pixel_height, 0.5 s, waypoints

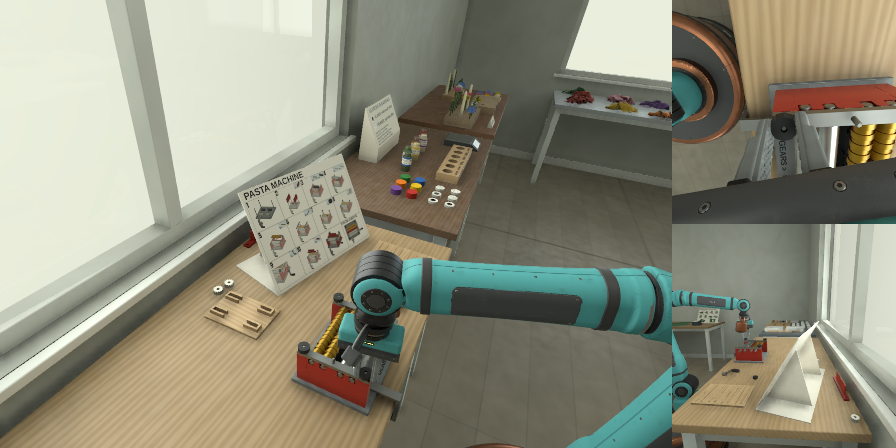R 94 628 482, 0 100 1, -96 0 27, 23. Base. Camera 740, 3 53 85, 100 -6 0

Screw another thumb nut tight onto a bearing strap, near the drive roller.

R365370113500633501477
